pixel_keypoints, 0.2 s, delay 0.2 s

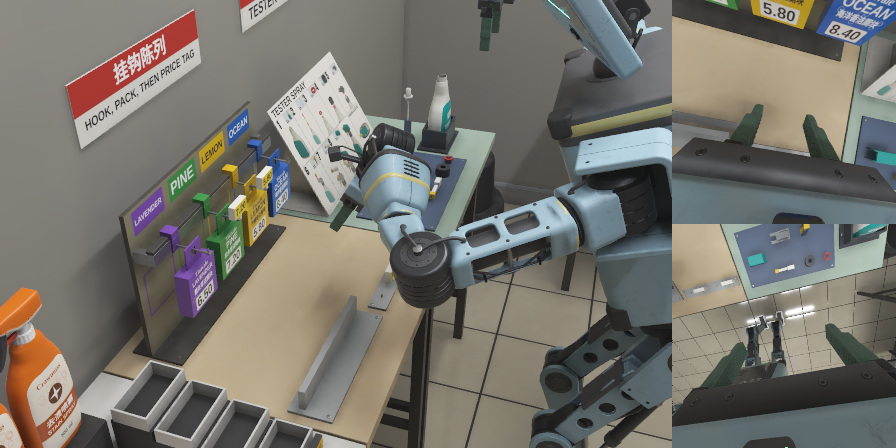R 337 -412 1621, 2 84 55, 34 -52 78, 110. L 12 -16 1531, -45 64 63, 34 -52 78, 57. Base. Camera 997, -2 -84 -55

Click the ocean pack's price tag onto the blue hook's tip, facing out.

R657141500 L569471520547512519537542520 B500500500
